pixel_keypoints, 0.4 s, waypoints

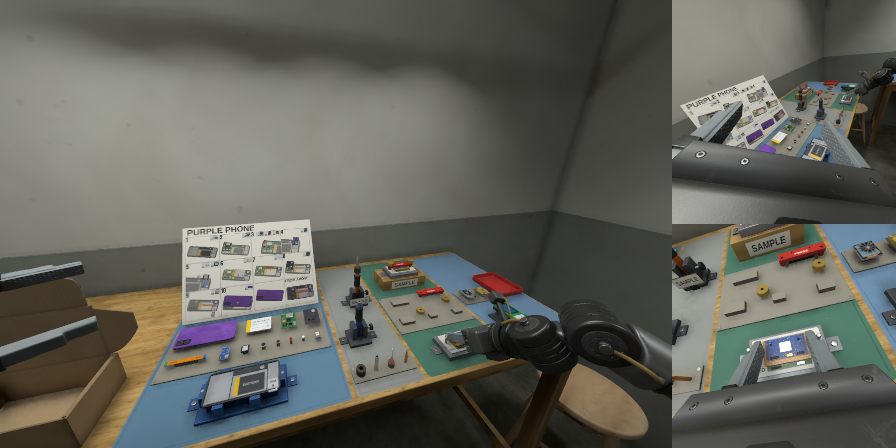R 337 295 601, -19 37 91, 97 -8 24, 59. L -373 104 324, 64 -17 75, 70 53 -48, 110. Base. Camera 509, 0 -95 -31

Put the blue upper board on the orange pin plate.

R662665497610664496638655499 L106676500
